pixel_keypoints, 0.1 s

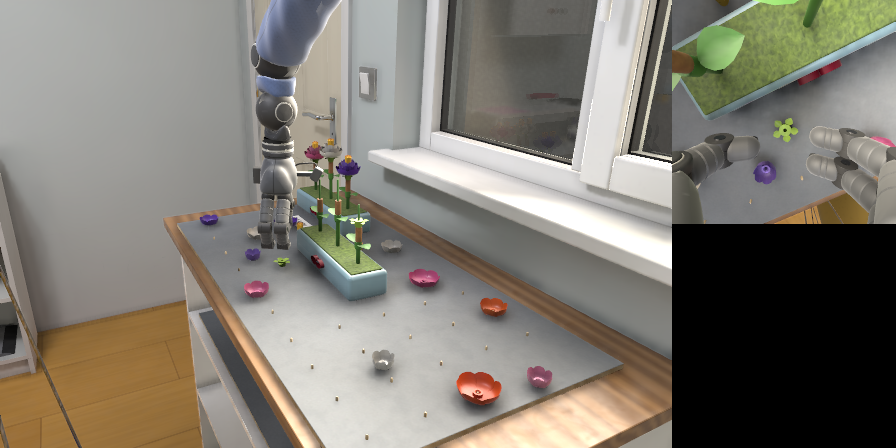R -111 35 1071, 0 94 35, -8 35 -93, 47, tips 0 -36 159, 15 34 160, -15 34 160. Base. Camera 469, 0 -94 -35

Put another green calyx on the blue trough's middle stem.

R443448503448522506443543501t500500500i500500500m500500500 B500500500
